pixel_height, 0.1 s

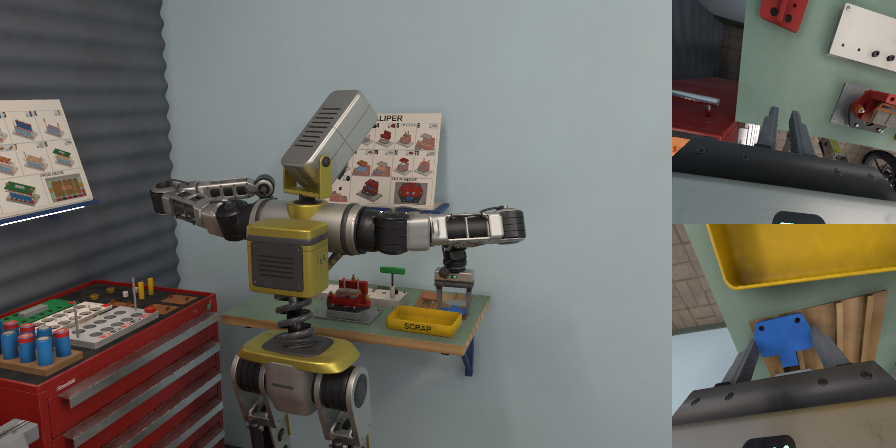R 342 631 1832, 0 100 0, -95 0 31, 71. L -207 469 1930, 5 99 13, 93 0 -37, 17. Base. Camera 651, 0 20 98, 100 1 0

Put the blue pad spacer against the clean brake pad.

R452307023500499500490 B500500500
